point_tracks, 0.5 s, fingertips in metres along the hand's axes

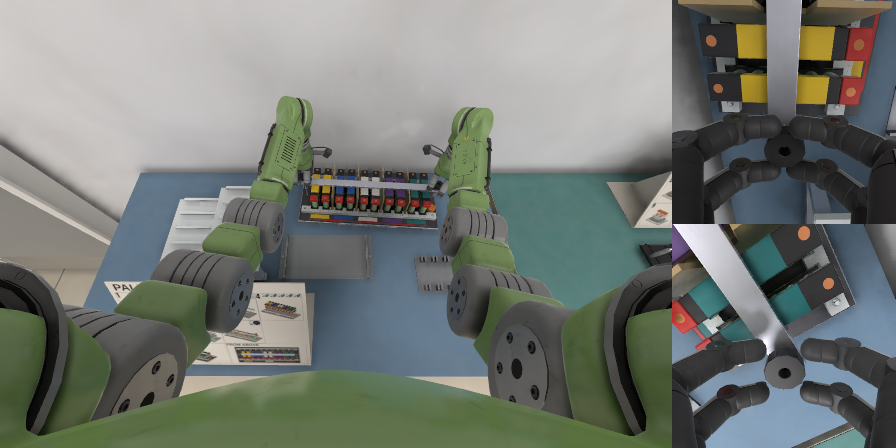R 331 -121 876, 0 48 88, 55 -74 40, 23, tips 19 -19 131, 18 20 130, -18 20 130, -18 -19 131. L -102 -150 881, 0 46 89, -7 89 -46, 4, tips 18 10 129, 18 -10 130, -18 -9 129, -18 10 130. Base. Head 0 62. Camera 820, 0 -47 -88
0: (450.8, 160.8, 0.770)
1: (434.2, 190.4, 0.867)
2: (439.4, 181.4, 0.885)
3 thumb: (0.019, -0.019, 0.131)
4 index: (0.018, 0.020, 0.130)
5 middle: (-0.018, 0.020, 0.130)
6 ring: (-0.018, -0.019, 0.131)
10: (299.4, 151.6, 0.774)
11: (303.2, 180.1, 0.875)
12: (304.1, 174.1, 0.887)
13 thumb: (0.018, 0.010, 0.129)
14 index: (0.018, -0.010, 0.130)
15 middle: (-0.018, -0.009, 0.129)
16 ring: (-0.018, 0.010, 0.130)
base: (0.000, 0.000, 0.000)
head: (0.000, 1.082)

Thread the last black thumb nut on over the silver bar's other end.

0: (450.4, 160.4, 0.772)
1: (433.9, 190.0, 0.869)
2: (439.1, 181.1, 0.886)
4 index: (0.018, 0.019, 0.130)
6 ring: (-0.018, -0.020, 0.131)
10: (299.3, 151.2, 0.775)
11: (303.2, 179.3, 0.877)
12: (303.9, 174.4, 0.886)
13 thumb: (0.018, 0.009, 0.129)
14 index: (0.018, -0.003, 0.127)
15 middle: (-0.018, -0.006, 0.128)
16 ring: (-0.018, 0.002, 0.127)
head: (0.003, 1.081)
